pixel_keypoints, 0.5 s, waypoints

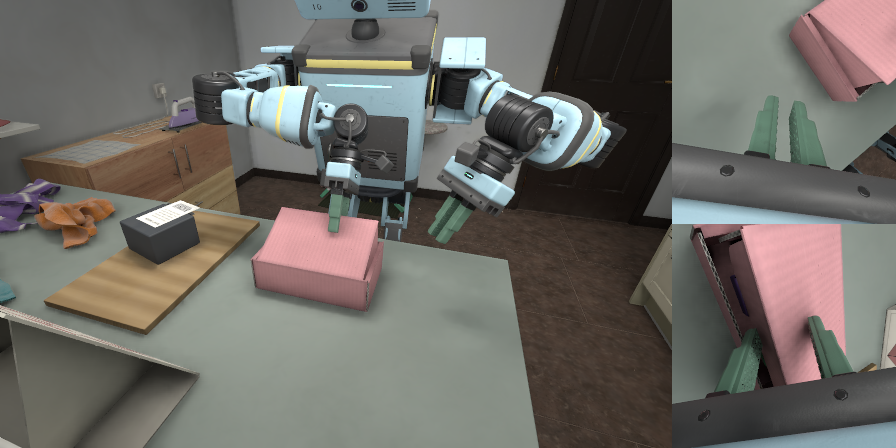R 2 5 696, -14 99 1, -25 -3 -97, 45. L 181 15 592, -47 82 34, -40 -54 74, 12. Base. Camera 1305, -1 -87 -49

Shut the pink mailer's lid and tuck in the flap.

R510414499508498524498503516 L644423499597505500608520500 B500500500
